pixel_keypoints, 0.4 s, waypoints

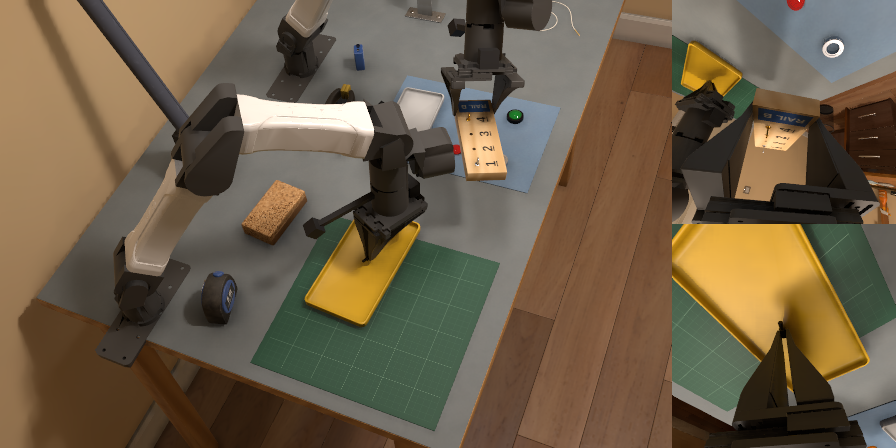R 55 47 1270, 8 64 77, -60 -59 55, 7. L 223 -187 1276, 1 91 41, 100 -3 2, 59. Camera 1071, -13 -59 -80

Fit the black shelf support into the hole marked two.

R521425450555486458547473457 L640215500657325500614327500
